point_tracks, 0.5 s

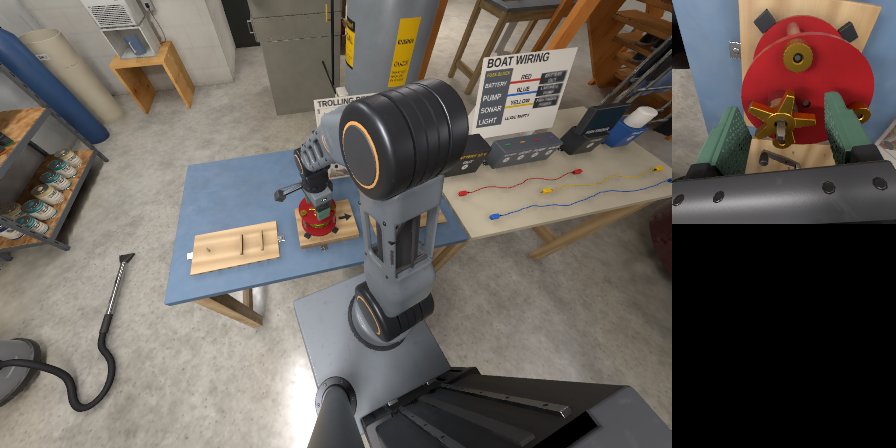R -58 -55 697, 0 53 85, -51 -73 46, 66. Base. Head -22 58. Camera 1536, 0 -53 -85
0: (313.5, 178.5, 0.595)
1: (323.3, 215.3, 0.677)
2: (310.1, 196.1, 0.717)
base: (0.000, 0.000, 0.000)
head: (-0.383, 1.013)

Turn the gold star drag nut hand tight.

0: (313.4, 179.1, 0.594)
1: (330.1, 205.3, 0.698)
2: (302.3, 206.9, 0.694)
